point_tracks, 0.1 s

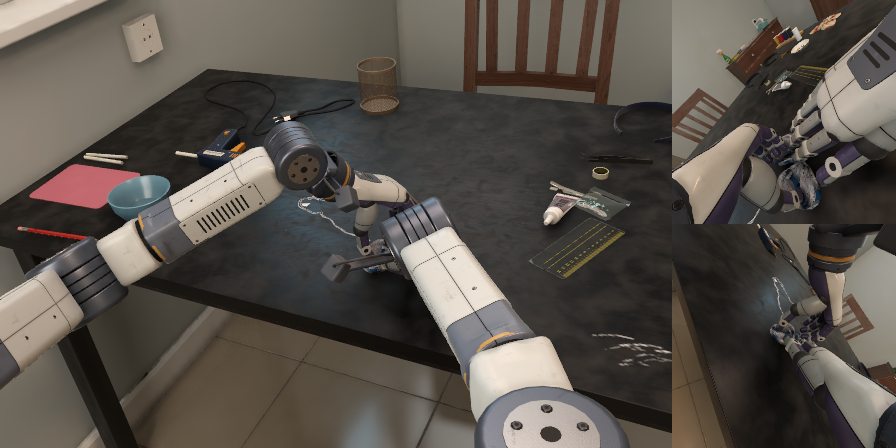R 119 106 929, 26 76 59, -9 -59 80, 30, tips 55 104 75, 27 144 97, 4 153 102, -18 145 97, -39 122 87. L 81 29 1018, 19 79 58, -87 41 -27, 58, tips 15 -11 125, 21 -85 126, 4 -83 125, -13 -79 121, -27 -80 109. Base. Camera 1371, -11 -82 -56
0: (404.0, 234.4, 0.858)
1: (425.6, 313.1, 0.909)
2: (418.5, 288.4, 0.948)
3: (0.055, 0.104, 0.075)
4: (0.027, 0.144, 0.097)
5: (0.004, 0.153, 0.102)
6: (-0.018, 0.145, 0.097)
7: (-0.039, 0.122, 0.087)
10: (377.1, 175.7, 0.948)
11: (366.8, 253.3, 1.007)
12: (411.2, 231.6, 1.028)
13: (0.015, -0.011, 0.125)
14: (0.021, -0.085, 0.126)
15: (0.004, -0.083, 0.125)
16: (-0.013, -0.079, 0.121)
17: (-0.027, -0.080, 0.109)
base: (0.000, 0.000, 0.000)

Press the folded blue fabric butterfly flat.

0: (404.1, 241.0, 0.864)
1: (425.6, 318.8, 0.915)
2: (418.5, 294.0, 0.955)
4: (0.027, 0.143, 0.097)
7: (-0.040, 0.123, 0.085)
10: (377.1, 175.6, 0.947)
11: (366.8, 253.2, 1.007)
12: (411.3, 231.5, 1.028)
14: (0.021, -0.086, 0.126)
16: (-0.013, -0.078, 0.121)
17: (-0.027, -0.081, 0.109)
